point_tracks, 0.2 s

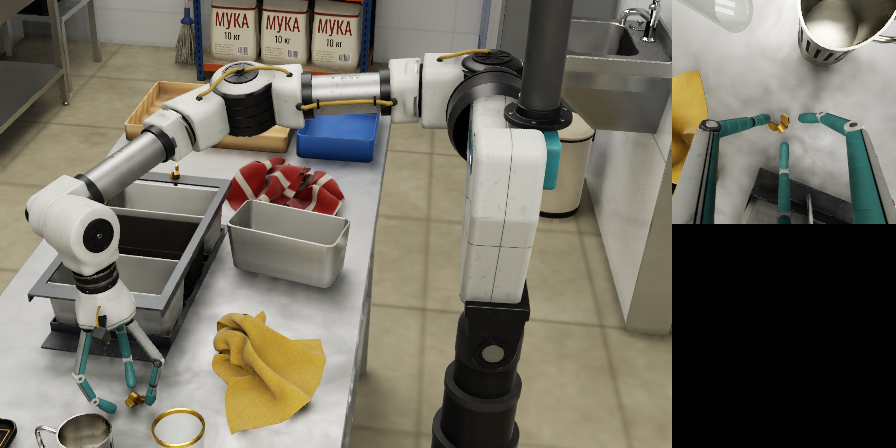R -308 256 1323, 11 86 50, -93 -9 34, 49, tips 0 -31 200, 28 16 200, -26 16 199. Base. Camera 926, 3 -86 -51
0: (111.2, 329.7, 1.264)
1: (149.6, 397.3, 1.312)
2: (110.2, 390.3, 1.335)
3: (0.000, -0.031, 0.200)
4: (0.028, 0.016, 0.200)
5: (-0.026, 0.016, 0.199)
base: (0.000, 0.000, 0.000)

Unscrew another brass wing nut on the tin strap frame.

0: (110.9, 326.4, 1.260)
1: (149.5, 394.2, 1.308)
2: (110.0, 387.2, 1.331)
4: (0.027, 0.016, 0.200)
